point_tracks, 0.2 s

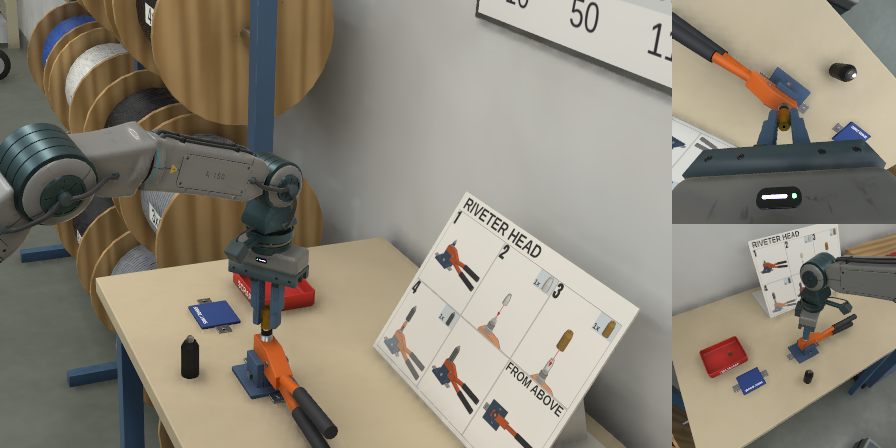R -105 141 1515, -6 91 40, -91 -21 35, 17. Camera 1703, 6 -91 -40
0: (268.4, 244.7, 1.466)
1: (276.9, 319.3, 1.508)
2: (255.1, 313.3, 1.521)

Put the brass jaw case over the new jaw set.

0: (269.3, 245.6, 1.468)
1: (271.1, 319.8, 1.510)
2: (263.0, 314.4, 1.524)
